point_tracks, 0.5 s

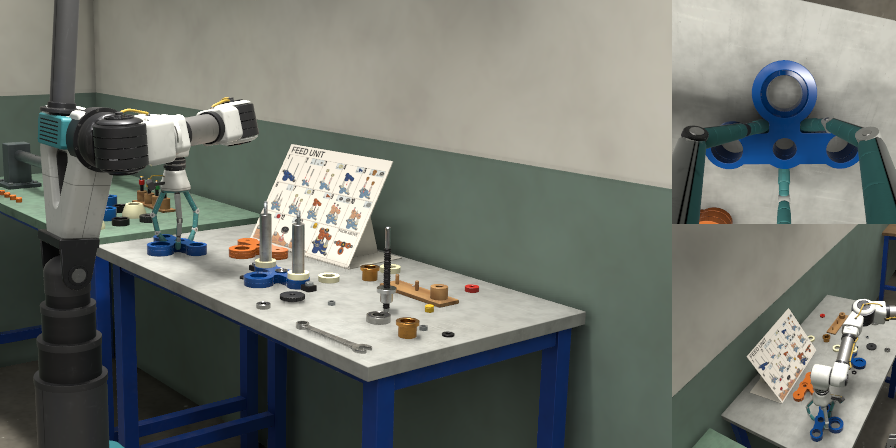R -434 52 2763, -1 98 21, -30 -20 93, 54, tips 0 -27 199, 25 14 200, -38 22 199. Base. Camera 644, 1 -98 -21
0: (174.4, 198.6, 2.738)
1: (177.5, 245.1, 2.728)
2: (173.3, 239.1, 2.797)
3: (0.000, -0.027, 0.199)
4: (0.025, 0.014, 0.200)
5: (-0.038, 0.022, 0.199)
base: (0.000, 0.000, 0.000)

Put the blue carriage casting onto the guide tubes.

0: (174.5, 197.1, 2.737)
1: (176.9, 242.7, 2.737)
2: (173.9, 238.4, 2.787)
3: (0.000, -0.001, 0.190)
4: (-0.008, -0.004, 0.185)
5: (0.000, 0.000, 0.188)
